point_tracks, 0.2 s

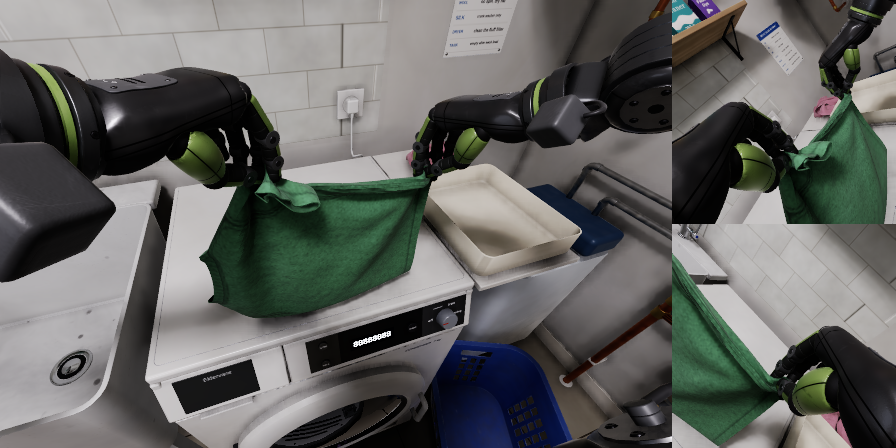R 128 -71 402, -21 56 80, -60 -72 34, 0, tips 13 49 121, 23 55 125, 3 58 125, -13 50 122, -28 52 109. L -73 -45 276, 24 37 90, -44 87 -24, 0, tips 13 -50 120, 24 -56 125, 4 -57 126, -13 -50 122, -28 -52 109. Base. Head -18 42. Camera 1316, 0 -74 -67
0: (480.9, 91.5, 0.305)
1: (432.9, 176.3, 0.398)
2: (422.6, 166.7, 0.405)
3: (0.013, 0.049, 0.121)
4: (0.023, 0.055, 0.125)
5: (0.003, 0.058, 0.125)
6: (-0.013, 0.050, 0.122)
7: (-0.028, 0.052, 0.109)
10: (158.2, 69.4, 0.168)
11: (252.5, 184.7, 0.274)
12: (263.1, 167.2, 0.278)
13: (0.013, -0.050, 0.120)
14: (0.024, -0.056, 0.125)
15: (0.004, -0.057, 0.126)
16: (-0.013, -0.050, 0.122)
17: (-0.028, -0.052, 0.109)
base: (0.000, 0.000, 0.000)
head: (-0.315, 0.732)

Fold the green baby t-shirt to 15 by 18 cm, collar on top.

0: (509.2, 63.6, 0.272)
1: (446.7, 161.0, 0.367)
2: (435.3, 150.6, 0.373)
3: (0.020, 0.077, 0.103)
4: (0.019, 0.035, 0.115)
5: (0.005, 0.045, 0.120)
10: (119.3, 7.1, 0.138)
11: (247.4, 155.7, 0.246)
12: (258.5, 135.9, 0.249)
13: (0.020, -0.077, 0.103)
14: (0.019, -0.035, 0.115)
15: (0.004, -0.044, 0.120)
16: (-0.013, -0.051, 0.122)
